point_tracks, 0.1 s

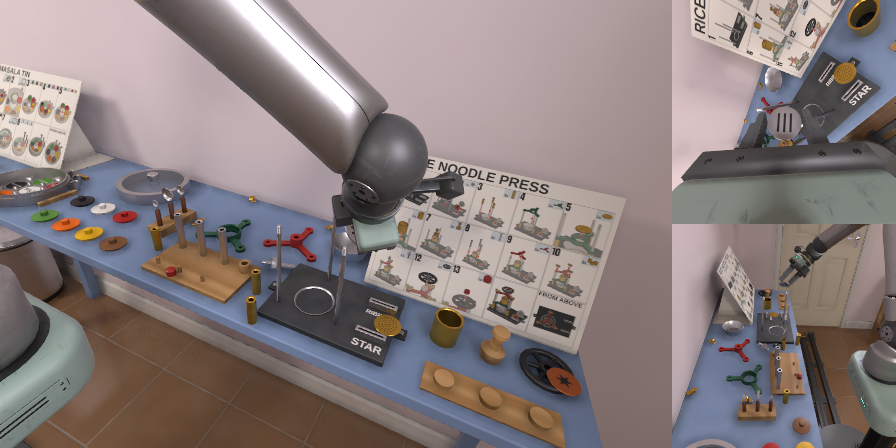R 41 3 509, 0 27 96, 18 95 -27, 49. Base. Camera 490, 9 -85 -51
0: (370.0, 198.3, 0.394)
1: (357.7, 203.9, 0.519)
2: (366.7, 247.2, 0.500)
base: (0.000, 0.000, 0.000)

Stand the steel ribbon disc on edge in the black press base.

0: (376.5, 195.0, 0.402)
1: (374.3, 205.3, 0.525)
2: (366.1, 241.3, 0.509)
